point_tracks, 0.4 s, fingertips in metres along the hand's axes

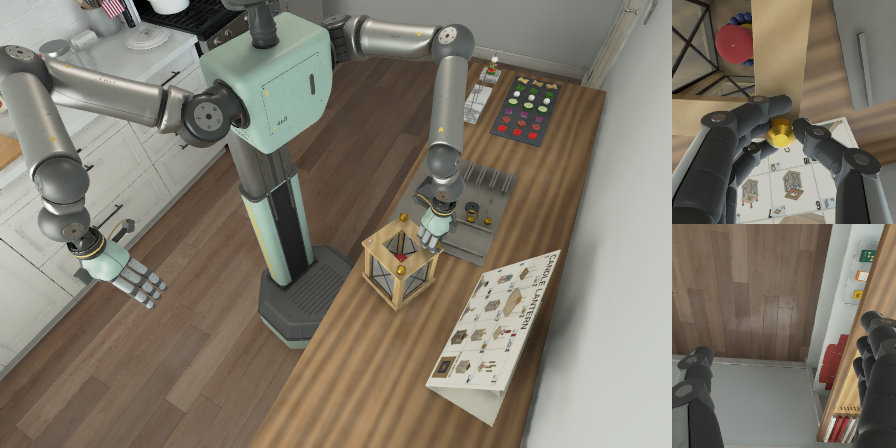R -459 135 893, 6 61 79, 94 23 -25, 126, tips 0 -75 145, 23 74 147, 0 74 147, -23 74 147. L 282 51 1157, 6 60 79, 81 -49 31, 17, tips 0 16 144, 23 -3 144, 0 -19 147, -23 -10 146. Base. Camera 1188, -6 -60 -80
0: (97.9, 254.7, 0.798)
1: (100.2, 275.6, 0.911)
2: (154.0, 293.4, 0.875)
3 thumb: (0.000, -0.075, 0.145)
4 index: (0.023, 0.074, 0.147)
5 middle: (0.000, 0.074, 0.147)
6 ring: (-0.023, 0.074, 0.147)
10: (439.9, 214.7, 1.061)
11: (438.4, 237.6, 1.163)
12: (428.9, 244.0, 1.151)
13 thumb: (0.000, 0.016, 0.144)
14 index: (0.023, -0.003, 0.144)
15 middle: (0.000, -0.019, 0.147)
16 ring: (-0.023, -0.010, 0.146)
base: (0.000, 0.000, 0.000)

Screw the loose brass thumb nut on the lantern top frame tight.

0: (98.0, 254.6, 0.798)
1: (100.2, 275.6, 0.911)
2: (154.1, 293.3, 0.875)
10: (442.7, 214.4, 1.060)
11: (440.2, 241.6, 1.152)
12: (432.5, 239.8, 1.158)
13 thumb: (0.000, 0.007, 0.141)
14 index: (0.023, -0.002, 0.144)
15 middle: (0.000, -0.012, 0.145)
16 ring: (-0.023, -0.004, 0.144)
